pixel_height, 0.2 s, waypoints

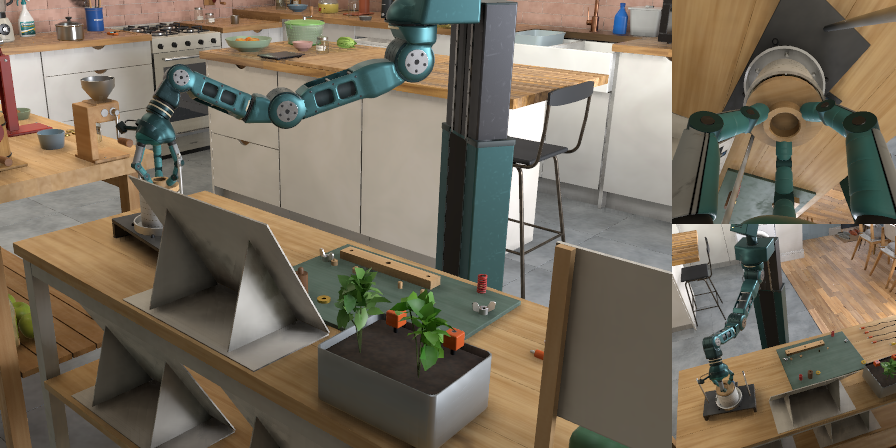R -424 541 1799, 0 100 0, 73 0 68, 38, tips 0 -26 152, 24 14 152, -24 14 151. Base. Camera 713, 0 34 94, 100 0 0

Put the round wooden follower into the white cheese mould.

R158183161500500500485t500516494i478493490m519489491 B500500500
